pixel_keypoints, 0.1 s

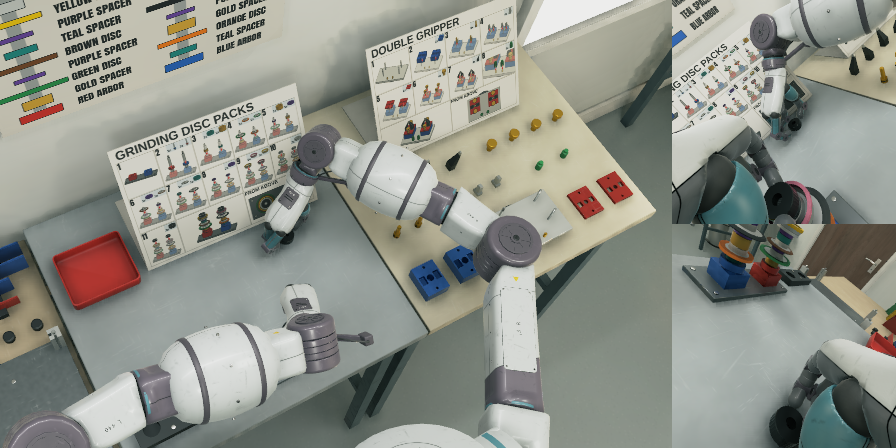R -117 29 1888, -12 48 87, -64 64 -44, 28, tips 24 24 133, 24 92 135, 8 54 92. L -72 202 1630, -12 48 87, 25 86 -45, 16, tips 24 -32 133, 26 -83 135, 9 -54 82. Base. Camera 1676, 11 -48 -87

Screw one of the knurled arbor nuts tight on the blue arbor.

R451479500454508499442527501m500500500 L467615499462658501463643498t502484494i503517493m500500497
